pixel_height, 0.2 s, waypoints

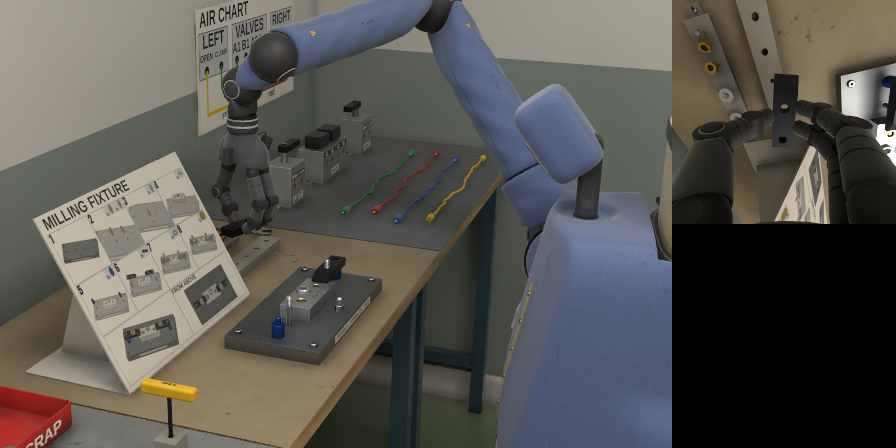R -170 653 1895, 0 100 0, 80 0 -60, 24, tips 0 -24 176, 15 23 178, -15 22 178. Base. Camera 766, 1 33 94, 100 -2 0

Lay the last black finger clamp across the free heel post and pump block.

R260224120499491499485t500522491i500482494m500481493 B500500500
